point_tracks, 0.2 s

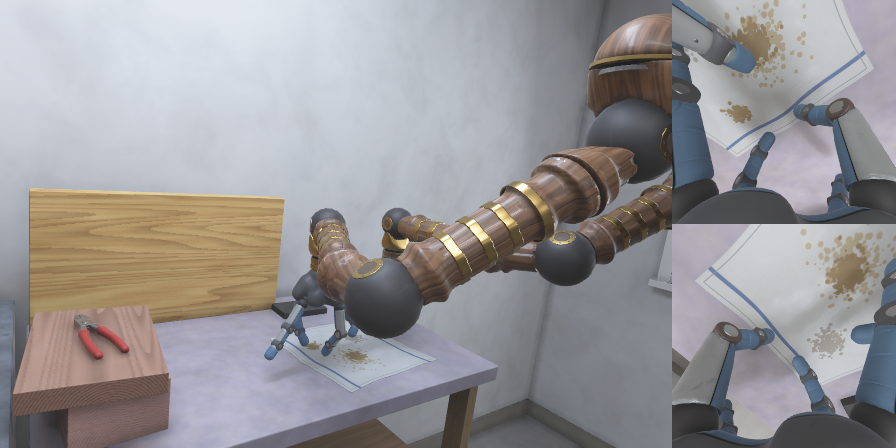R 132 275 1223, -10 98 16, -76 -18 62, 45, tips 0 -32 179, 146 0 158, 0 32 179, -146 0 158. L -49 281 1065, -10 98 16, 76 18 -63, 46, tips 0 33 179, 146 0 158, 0 -33 179, -143 0 160. Camera 1385, 11 -98 -16
0: (389.0, 281.9, 1.204)
1: (393.7, 328.4, 1.203)
2: (373.8, 320.7, 1.244)
3: (0.000, -0.032, 0.179)
4: (0.146, 0.000, 0.158)
5: (0.000, 0.032, 0.179)
6: (-0.146, 0.000, 0.158)
10: (319.4, 293.8, 1.046)
11: (324.8, 347.5, 1.044)
12: (304.3, 337.6, 1.086)
13: (0.000, 0.033, 0.179)
14: (0.146, 0.000, 0.158)
15: (0.000, -0.033, 0.179)
16: (-0.143, 0.000, 0.160)

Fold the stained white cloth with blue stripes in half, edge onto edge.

0: (388.7, 287.1, 1.207)
1: (393.4, 333.5, 1.206)
2: (373.5, 325.5, 1.247)
3: (0.000, -0.033, 0.178)
5: (0.000, 0.033, 0.179)
10: (320.6, 300.0, 1.048)
11: (325.7, 353.6, 1.047)
12: (305.1, 343.6, 1.088)
13: (0.000, 0.032, 0.179)
14: (0.146, 0.000, 0.157)
16: (-0.147, 0.000, 0.156)
